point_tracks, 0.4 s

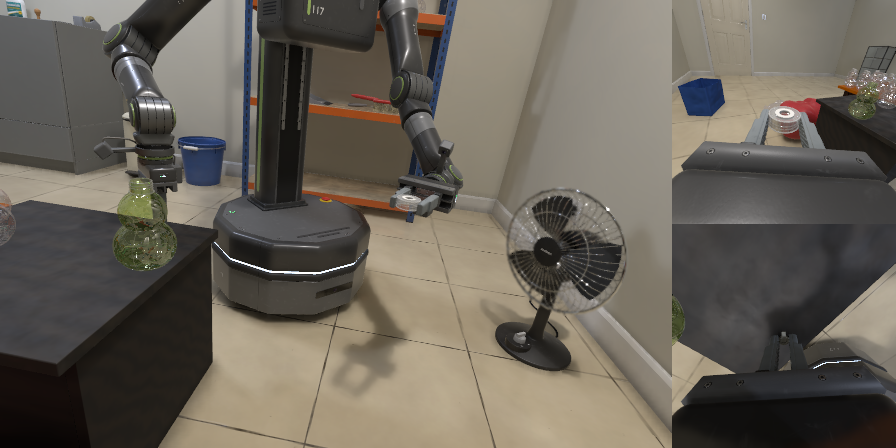R -369 -11 768, -11 93 36, -61 -35 71, 14. L 129 -35 656, -54 28 -79, -84 -28 47, 41. Camera 326, 11 -93 -36
0: (155.0, 161.1, 0.724)
1: (161.1, 220.4, 0.756)
2: (156.8, 214.9, 0.780)
10: (429.5, 189.4, 0.751)
11: (391.7, 199.3, 0.670)
12: (423.1, 208.0, 0.642)

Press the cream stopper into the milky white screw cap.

0: (163.7, 145.8, 0.707)
1: (169.1, 205.8, 0.745)
2: (165.4, 202.9, 0.758)
10: (429.4, 189.4, 0.751)
11: (401.6, 202.0, 0.661)
12: (412.6, 205.1, 0.651)
